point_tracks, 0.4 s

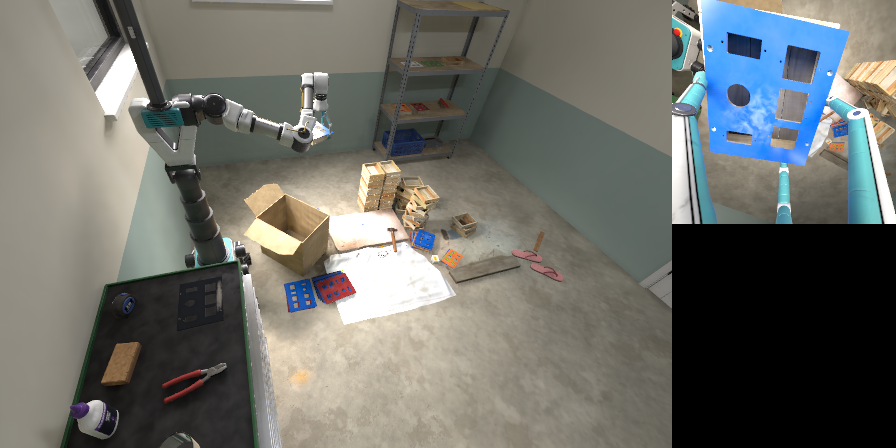R -94 -529 1717, -7 70 71, 94 -20 29, 145, tips 0 -118 190, 46 30 205, -55 31 200. Base. Camera 1911, 7 -70 -71
0: (319.5, 112.5, 1.632)
1: (305.3, 134.0, 1.694)
2: (332.2, 130.8, 1.741)
3: (0.000, -0.118, 0.190)
4: (0.046, 0.030, 0.205)
5: (-0.055, 0.031, 0.200)
base: (0.000, 0.000, 0.000)

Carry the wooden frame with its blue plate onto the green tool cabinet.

0: (319.5, 112.4, 1.631)
1: (306.5, 133.7, 1.695)
2: (330.9, 130.8, 1.738)
3: (0.000, -0.105, 0.197)
4: (0.033, 0.011, 0.204)
5: (-0.051, 0.030, 0.200)
base: (-0.071, 0.000, 0.000)
